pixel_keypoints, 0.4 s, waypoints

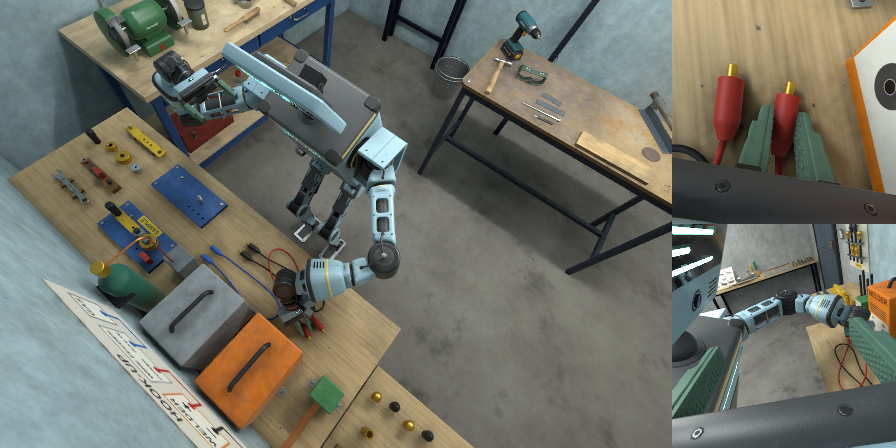R -344 -343 961, 75 64 -17, -65 68 -33, 110. L -104 356 1111, 25 83 50, -85 43 -30, 19. Base. Camera 1174, 9 -45 -89

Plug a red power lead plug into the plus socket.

L466590448466636448472634440 B500500500
